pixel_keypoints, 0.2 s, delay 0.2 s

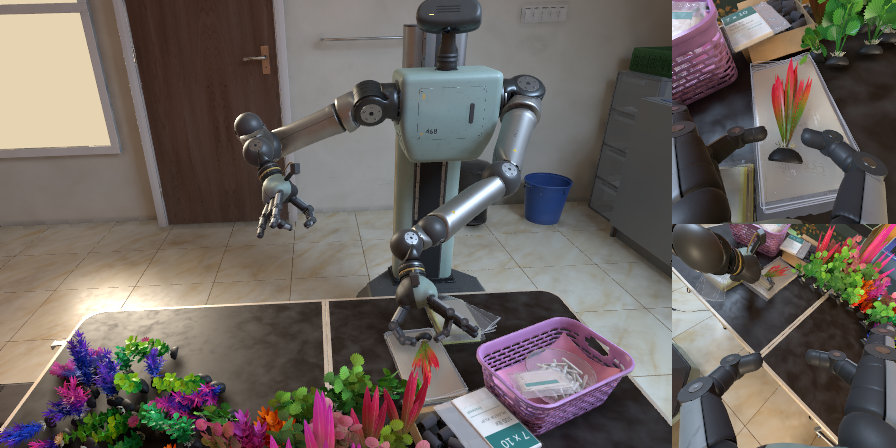R -87 10 1100, 48 83 -31, -64 9 -76, 44, tips 0 -32 129, 23 98 133, 0 30 131, -23 102 129. L 189 252 972, 10 87 -48, -96 21 17, 35, tips 0 27 129, 23 -102 130, 0 -25 130, -23 -103 129. Camera 673, -3 -91 -42

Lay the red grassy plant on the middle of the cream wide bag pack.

R441445500473503502452507497t500500500i500505495m500500500r500500500 L578596499574680499603673498t500499500i500500500m500500500r500500500
